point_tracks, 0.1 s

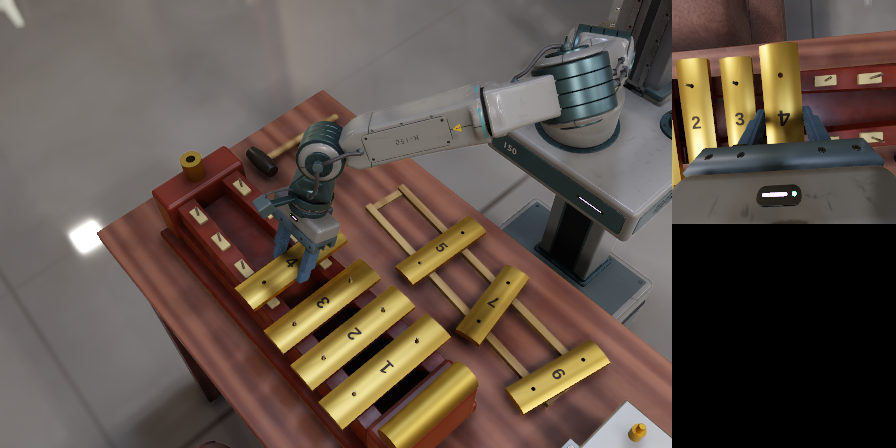R -73 64 1127, -24 76 61, -64 -59 48, 52. Camera 1970, -7 -59 -81
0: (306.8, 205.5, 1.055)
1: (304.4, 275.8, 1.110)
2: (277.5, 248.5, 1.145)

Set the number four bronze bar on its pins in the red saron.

0: (307.1, 204.2, 1.054)
1: (302.6, 272.7, 1.112)
2: (279.4, 249.3, 1.141)
